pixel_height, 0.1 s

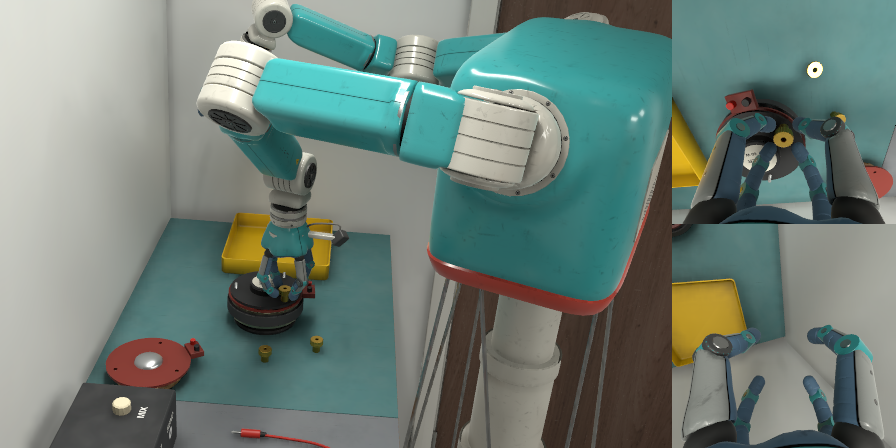R -180 502 1479, -41 91 8, -55 -32 77, 70, tips 0 -42 124, 41 0 123, 0 42 123, -42 0 123. L -37 711 1203, 1 100 1, 59 0 -81, 30, tips 0 22 123, 21 0 123, 0 -21 123, -21 0 123. Base. Camera 801, 3 44 90, 100 -7 0

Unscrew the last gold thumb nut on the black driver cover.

R221112299500500500499i500500499m500500499r500500499 L284287089500554501496t500496500i496500500m500504500r503500500 B500500500
